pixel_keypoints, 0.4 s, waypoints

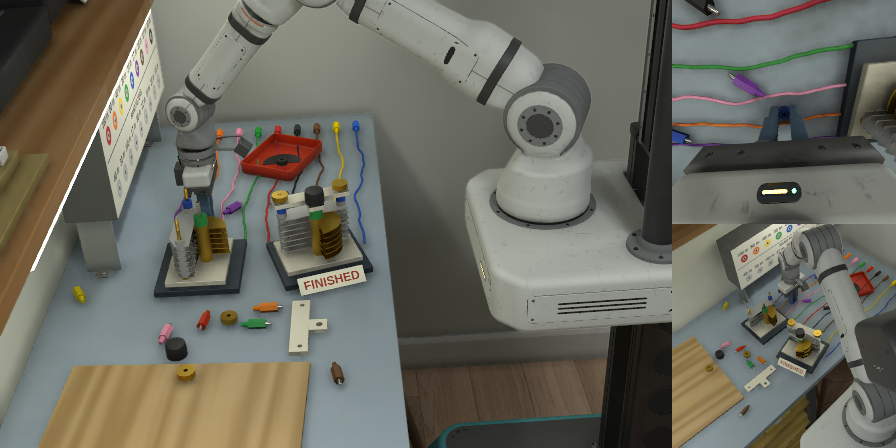R -240 -13 1800, 7 85 52, 0 52 -85, 15. Base. Camera 924, -6 -85 -52

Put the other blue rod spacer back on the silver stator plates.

R357358475367441475365452477
